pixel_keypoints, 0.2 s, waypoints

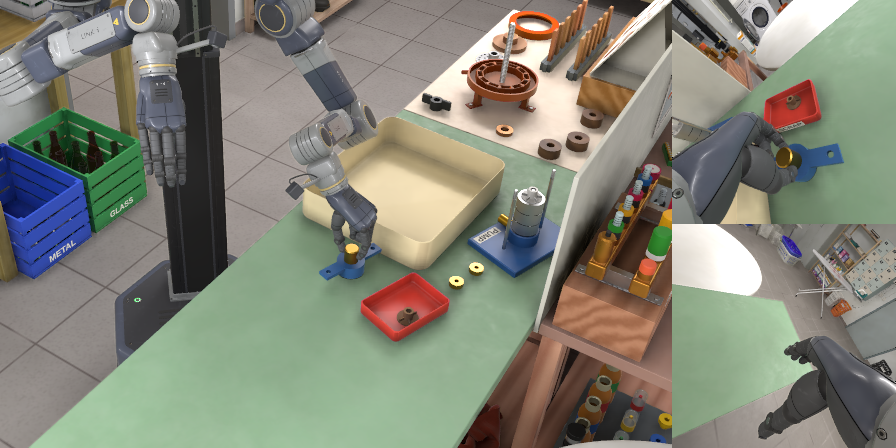R -269 -112 1491, -5 77 64, 21 63 -75, 96, tips 15 -12 123, 21 106 124, 4 106 125, -13 107 122, -28 104 102. L 31 53 1809, -5 77 64, -86 -36 37, 12, tips 15 -29 124, 16 -67 125, 7 -44 68, -10 -40 60, -21 -39 54. Base. Camera 1268, 5 -77 -64

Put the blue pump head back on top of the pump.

R334307500337370500342430500 L525436485516505485525511487t502480494i503520494m500500497r500500499l500500499 B500500500
